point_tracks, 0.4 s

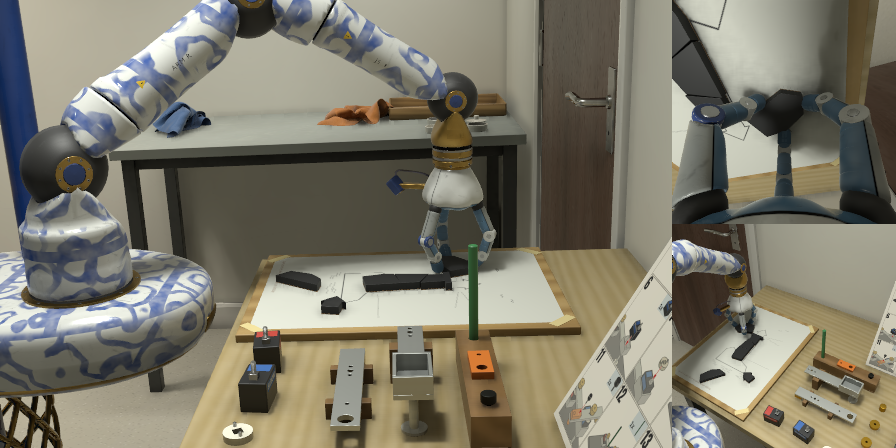R 181 54 1335, 4 95 29, 75 -22 62, 47, tips 0 -32 146, 27 16 146, -27 16 146. Base. Camera 454, -5 -96 -28
0: (451.4, 183.1, 1.300)
1: (436.9, 263.2, 1.314)
2: (465.8, 252.5, 1.356)
3: (0.000, -0.032, 0.146)
4: (0.027, 0.016, 0.146)
5: (-0.027, 0.016, 0.146)
base: (0.000, 0.000, 0.000)

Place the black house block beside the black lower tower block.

0: (451.4, 176.1, 1.297)
1: (440.1, 255.3, 1.316)
2: (462.7, 247.1, 1.348)
3: (0.000, -0.024, 0.144)
4: (0.017, 0.010, 0.143)
5: (-0.017, 0.009, 0.143)
